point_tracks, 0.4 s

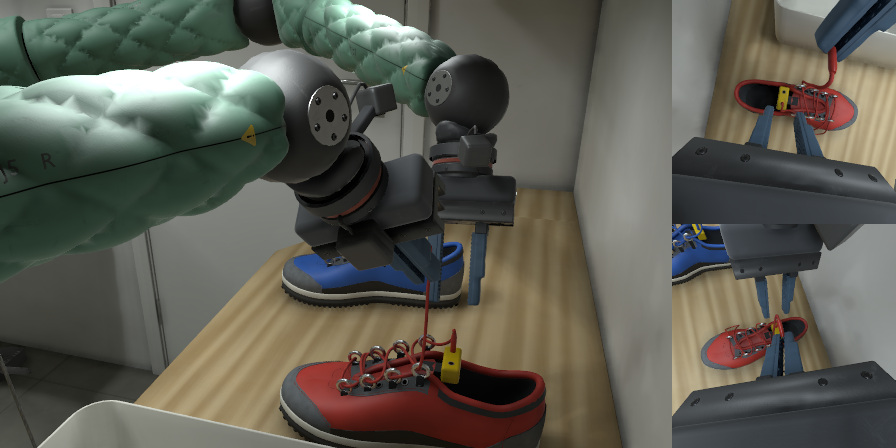R 78 39 530, 54 53 65, 83 -22 -51, 4. L 123 71 611, -8 99 -7, -95 -5 30, 30. Base. Camera 467, -1 -92 -38
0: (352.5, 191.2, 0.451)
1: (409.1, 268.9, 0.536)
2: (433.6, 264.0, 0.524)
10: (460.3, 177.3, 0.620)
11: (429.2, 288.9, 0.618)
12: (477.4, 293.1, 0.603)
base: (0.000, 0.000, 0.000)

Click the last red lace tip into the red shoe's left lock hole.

0: (395.4, 252.0, 0.462)
1: (422.6, 294.9, 0.566)
2: (443.4, 295.3, 0.558)
10: (451.4, 131.5, 0.660)
11: (429.8, 233.9, 0.634)
12: (461.1, 234.0, 0.621)
